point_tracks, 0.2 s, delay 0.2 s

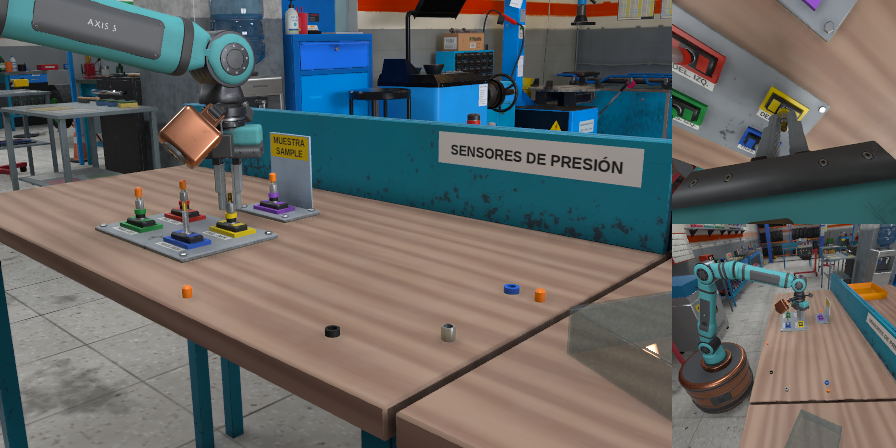R -170 -36 1112, 3 97 25, 100 -2 -1, 12. Camera 296, -2 -97 -25
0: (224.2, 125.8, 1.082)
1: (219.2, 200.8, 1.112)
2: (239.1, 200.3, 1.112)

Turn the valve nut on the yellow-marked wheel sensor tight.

0: (225.1, 126.1, 1.082)
1: (225.3, 200.0, 1.119)
2: (233.6, 201.6, 1.106)
